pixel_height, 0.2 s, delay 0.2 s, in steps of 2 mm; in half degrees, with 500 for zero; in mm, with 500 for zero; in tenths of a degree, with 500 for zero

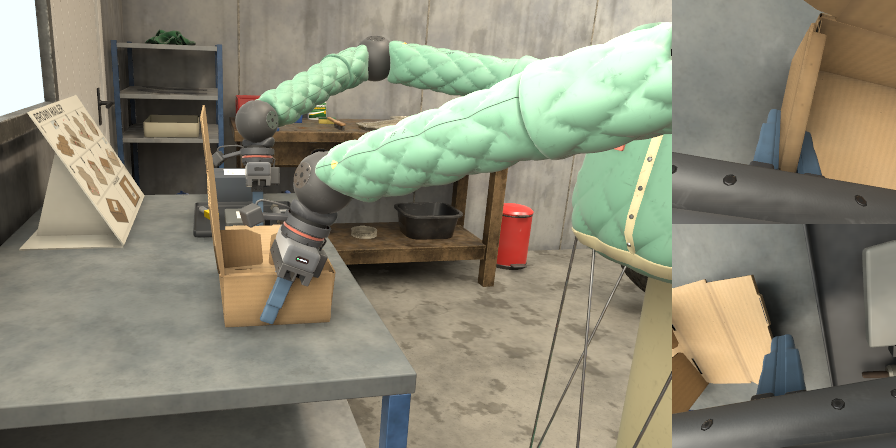R -150 343 1182, 4 97 -24, -17 24 95, 0. L -85 367 790, -37 93 -8, -19 1 98, 9. Base. Camera 1248, 1 28 96, 100 -4 0

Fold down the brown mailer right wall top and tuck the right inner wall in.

R256217461467504502501 L267313438500500502494 B500500500
